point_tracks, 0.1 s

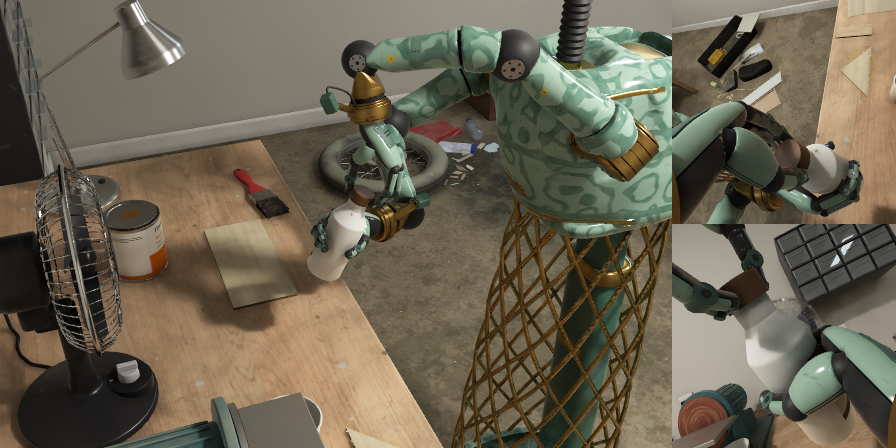R 0 37 1193, -25 60 -76, -90 -44 -5, 27, tips 14 18 102, 17 60 103, 4 54 104. L 41 -45 1171, -41 77 48, -85 -52 10, 28, tips 12 -18 104, 18 -59 105, 3 -58 105. Camera 881, -2 -84 -55
0: (352.8, 201.8, 1.284)
1: (348.6, 253.4, 1.194)
2: (321.5, 240.3, 1.192)
3: (0.014, 0.018, 0.102)
4: (0.017, 0.060, 0.103)
5: (0.004, 0.054, 0.104)
10: (398.1, 127.6, 1.114)
11: (348.7, 185.3, 1.174)
12: (375.9, 201.5, 1.169)
13: (0.012, -0.018, 0.104)
14: (0.018, -0.059, 0.105)
15: (0.003, -0.058, 0.105)

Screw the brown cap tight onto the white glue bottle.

0: (352.7, 201.7, 1.284)
1: (344.0, 251.3, 1.194)
2: (325.7, 242.5, 1.192)
3: (0.018, 0.049, 0.092)
4: (0.017, 0.044, 0.100)
5: (0.004, 0.040, 0.096)
10: (397.7, 129.0, 1.114)
11: (352.6, 189.1, 1.174)
12: (371.3, 200.3, 1.170)
13: (0.013, -0.035, 0.100)
14: (0.017, -0.049, 0.103)
15: (0.004, -0.054, 0.104)
